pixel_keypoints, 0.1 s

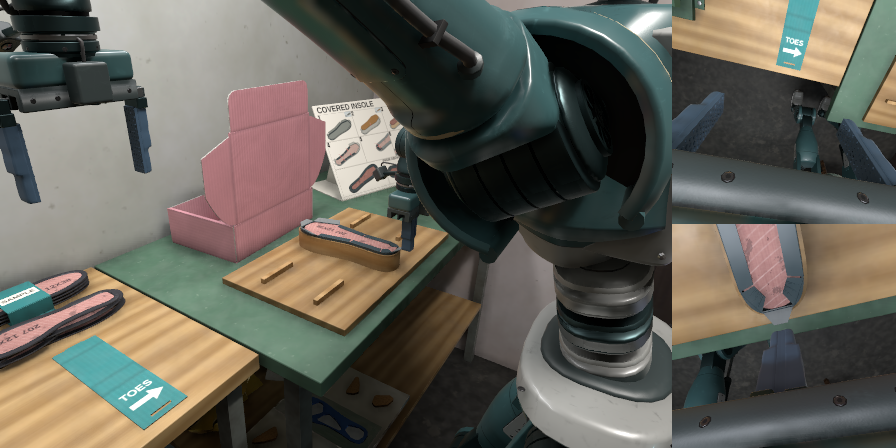R 147 42 911, -1 92 40, 57 -33 75, 0. L -259 -52 469, -1 91 40, 56 -33 76, 110. Base. Camera 483, 1 -91 -40

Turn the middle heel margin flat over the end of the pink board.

R575453504568537503572532503 L229243500 B500500500
